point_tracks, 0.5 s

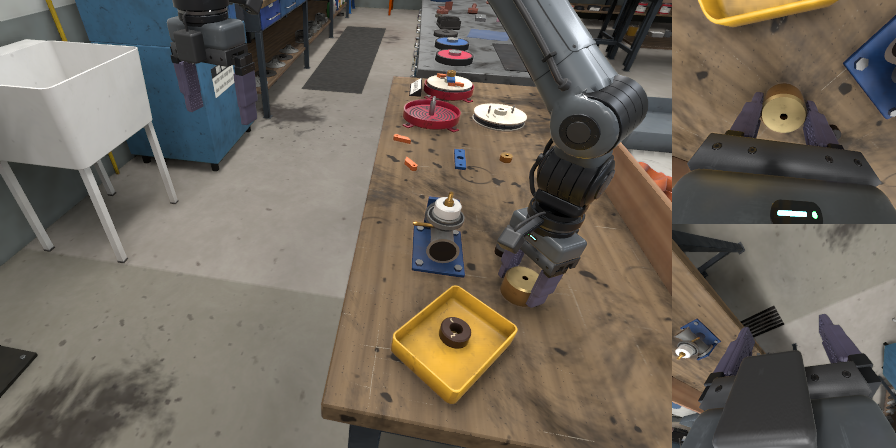R -178 -179 588, -1 78 63, -90 -28 33, 94. L 301 96 618, -1 78 63, -35 -59 73, 56. Base. Camera 483, 1 -78 -63
0: (203.8, 20.2, 0.513)
1: (250.2, 113.8, 0.569)
2: (190.8, 100.2, 0.607)
10: (548.1, 225.1, 0.542)
11: (505.1, 266.8, 0.645)
12: (538.4, 300.0, 0.590)
base: (0.000, 0.000, 0.000)

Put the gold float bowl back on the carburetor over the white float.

10: (559.7, 193.1, 0.511)
11: (514.9, 243.2, 0.612)
12: (546.2, 273.7, 0.560)
